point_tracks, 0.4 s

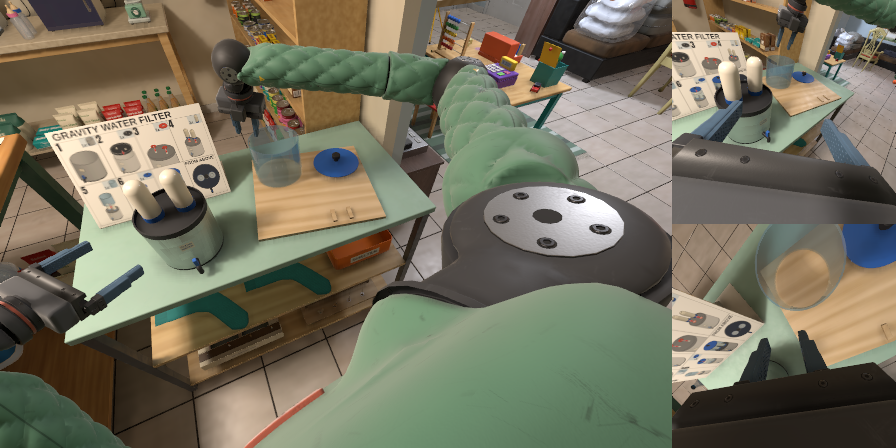R -253 -268 814, -13 42 90, 99 15 7, 40. L -405 65 508, 34 -51 79, 92 34 -18, 110. Base. Camera 732, 0 -63 -78
0: (239.1, 94.5, 0.706)
1: (235.9, 127.3, 0.811)
2: (256.9, 130.8, 0.816)
10: (27.0, 310.2, 0.413)
11: (136.6, 273.2, 0.496)
12: (79.9, 246.9, 0.520)
base: (0.000, 0.000, 0.000)

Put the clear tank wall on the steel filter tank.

0: (271.6, 93.8, 0.770)
1: (264.1, 122.8, 0.876)
2: (281.4, 122.3, 0.887)
10: (26.9, 310.3, 0.413)
11: (136.6, 273.2, 0.496)
12: (79.9, 247.0, 0.520)
